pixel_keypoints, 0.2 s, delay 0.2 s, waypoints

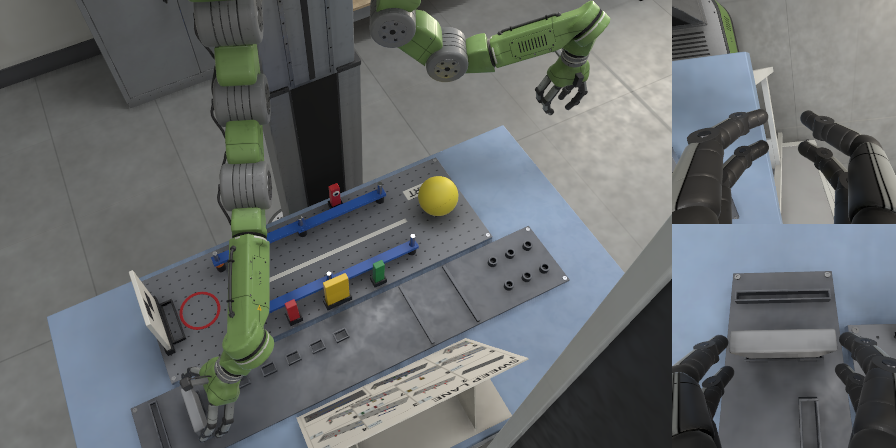R -283 385 1279, -48 65 59, -43 -76 49, 112, tips 18 -64 147, 18 64 147, -18 64 147, -18 -64 147. L 561 -308 1541, 5 52 85, 95 -28 11, 32, tips 18 24 147, 18 -24 146, -18 -24 147, -18 24 146. Base. Camera 1325, -5 -52 -85

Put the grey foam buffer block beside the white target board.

R386729502375810504358734500t500509500i500493500m500492500r500508500 L731266500726314500710321500t500500499i500501500m500501500r500499500 B500500500
